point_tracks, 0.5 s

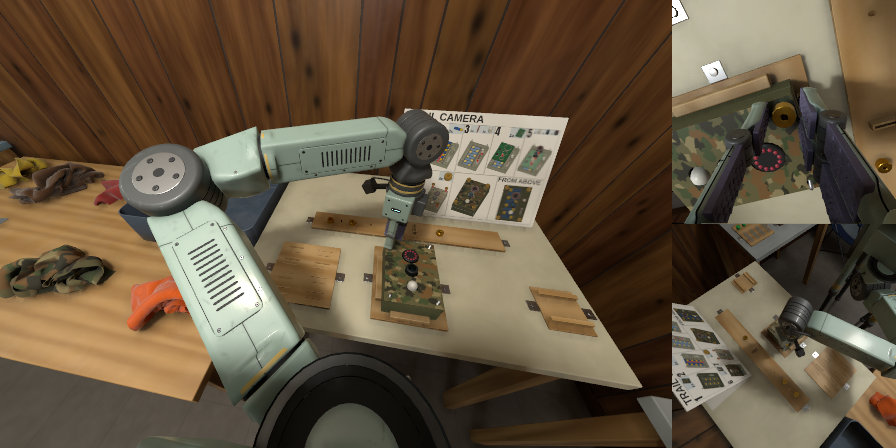R 134 31 538, 0 70 72, 47 -63 61, 26. Base. Camera 490, 0 -70 -71
0: (401.4, 197.1, 0.452)
1: (387.8, 242.7, 0.524)
2: (393.9, 229.8, 0.552)
base: (0.000, 0.000, 0.000)

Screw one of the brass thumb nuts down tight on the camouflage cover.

0: (401.4, 197.0, 0.452)
1: (386.3, 239.7, 0.530)
2: (395.4, 232.5, 0.546)
